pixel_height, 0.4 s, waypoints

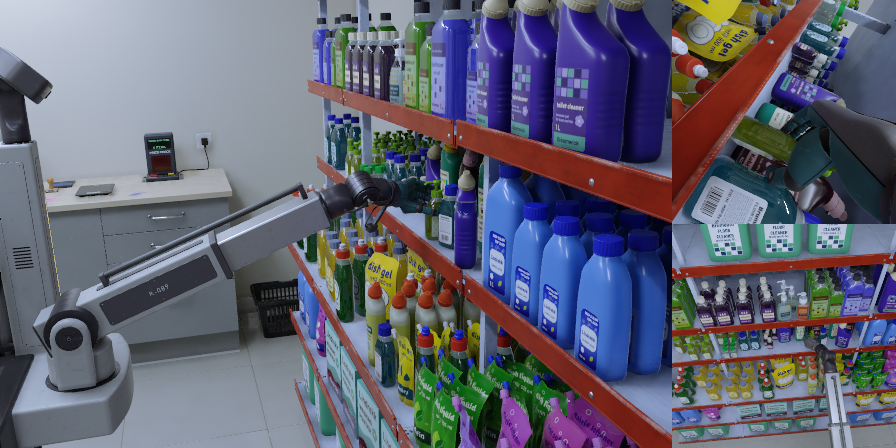R 236 431 1628, 94 35 -5, 5 0 100, 50, tips 15 15 122, 21 80 123, 4 80 123, -13 81 119, -28 82 106. Base. Camera 832, -1 27 96, 100 4 0

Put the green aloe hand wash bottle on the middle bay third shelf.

R436209400500500500489t500505500i500495500m500494500r500495500l500495501 B500500500
